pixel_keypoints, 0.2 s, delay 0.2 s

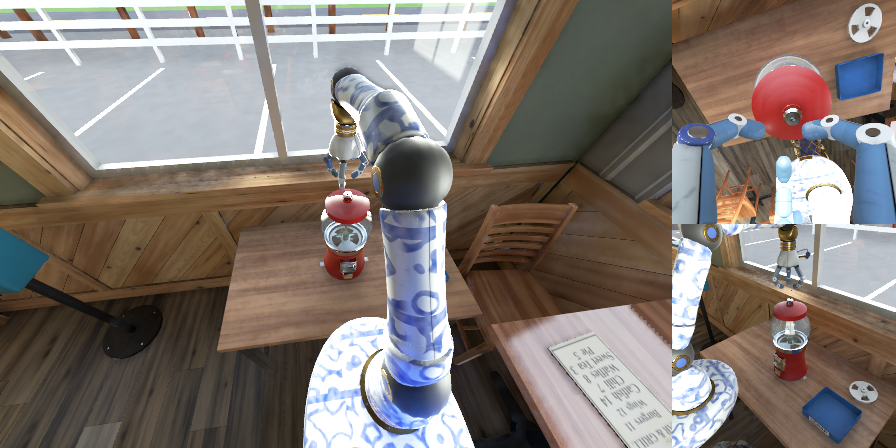R 25 -134 679, 0 66 75, 79 46 -41, 44, tips 0 -30 133, 26 15 132, -26 15 132. Base. Head -7 49. Camera 883, 0 -66 -75

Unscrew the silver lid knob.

R508384513498431513518445509t500500500i500500500m500500500 B500500500
